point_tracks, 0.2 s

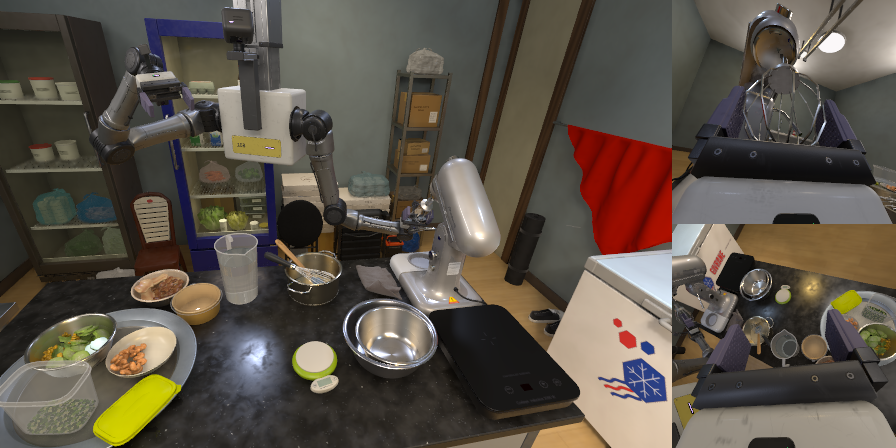R -440 -317 872, 58 77 -28, -75 36 -56, 94. L 336 -42 1309, 15 -41 -90, -98 -15 -9, 86. Base. Camera 1569, 4 -89 -45
0: (151.2, 75.7, 0.905)
1: (191.3, 101.2, 0.903)
2: (147.3, 108.0, 0.840)
10: (408.3, 224.8, 1.417)
11: (405.9, 210.5, 1.305)
12: (431.3, 214.6, 1.314)
base: (0.000, 0.000, 0.000)

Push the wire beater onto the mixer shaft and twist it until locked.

0: (151.4, 75.9, 0.905)
1: (191.6, 101.3, 0.903)
2: (147.6, 108.1, 0.840)
10: (408.9, 224.7, 1.415)
11: (407.7, 212.6, 1.299)
12: (430.3, 211.8, 1.315)
